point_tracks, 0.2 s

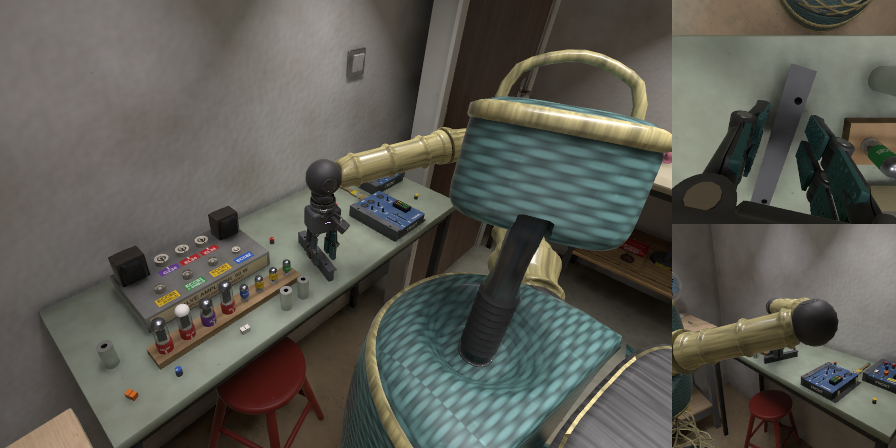R -40 77 1071, -5 81 59, -87 25 -42, 40. Base. Camera 741, 5 -81 -59
0: (321.5, 215.0, 1.001)
1: (330.0, 248.2, 1.083)
2: (310.3, 254.5, 1.058)
base: (0.000, 0.000, 0.000)

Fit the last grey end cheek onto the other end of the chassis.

0: (321.4, 214.9, 1.000)
1: (325.7, 249.5, 1.077)
2: (314.5, 253.1, 1.063)
